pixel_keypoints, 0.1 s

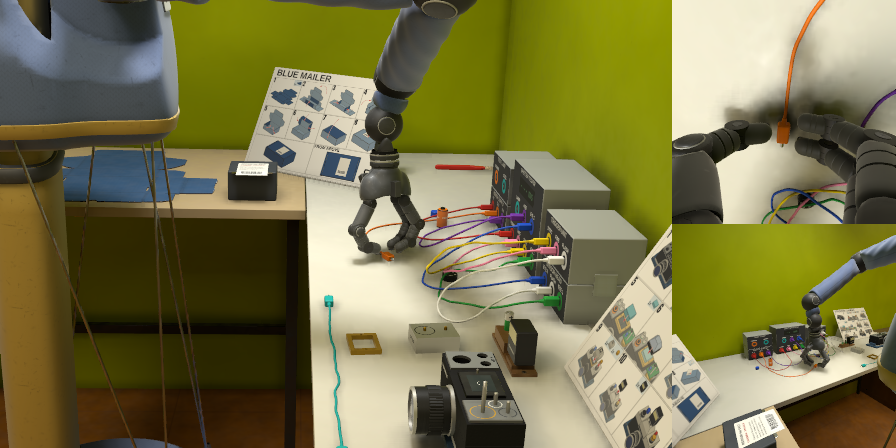R 103 56 1859, 3 98 21, 87 -13 47, 26, tips 0 -25 159, 15 24 160, -15 24 160. Base. Camera 640, 3 -95 -31

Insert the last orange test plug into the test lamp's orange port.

R547463502537551501559546503t500500500i500500500m500500500 B500500500
